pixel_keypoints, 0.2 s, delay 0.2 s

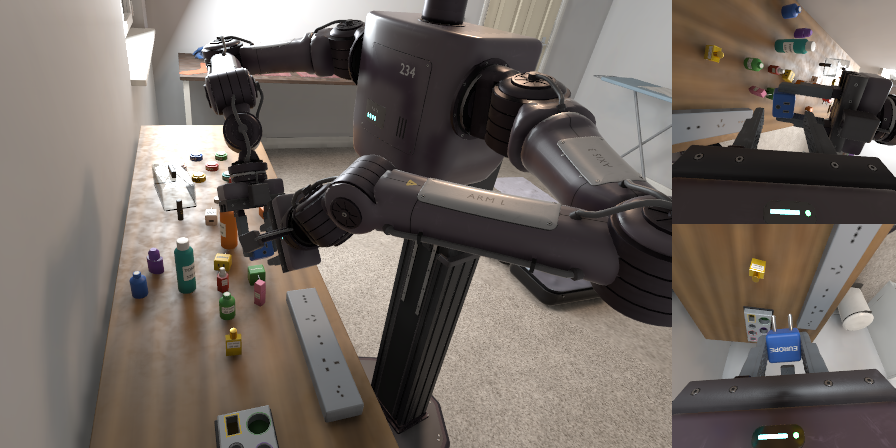R -138 43 774, 14 99 6, 84 -15 52, 37. L -110 34 727, -48 22 85, -24 -96 11, 48. Base. Camera 1480, 11 -85 -52

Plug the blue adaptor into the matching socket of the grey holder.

R414436500419535513429533488 L452514554422507546430562546 B500500500
